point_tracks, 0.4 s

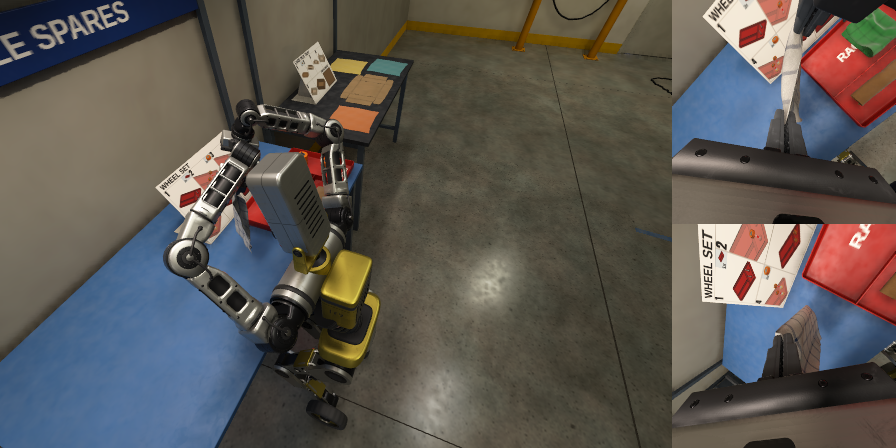R -349 -197 1052, -42 63 65, 87 8 48, 2. L -315 -106 971, -40 33 85, 91 2 42, 3. Base. Camera 1005, 0 -68 -74
0: (240.4, 136.5, 0.974)
1: (229.3, 164.7, 1.047)
2: (235.9, 165.8, 1.057)
10: (240.0, 170.9, 0.869)
11: (238.6, 189.4, 0.976)
12: (231.0, 188.9, 0.966)
base: (0.000, 0.000, 0.000)

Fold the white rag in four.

0: (256.1, 129.4, 0.999)
1: (243.5, 154.9, 1.077)
2: (249.2, 156.7, 1.085)
10: (245.7, 164.5, 0.886)
11: (246.2, 180.3, 0.999)
12: (238.4, 178.8, 0.991)
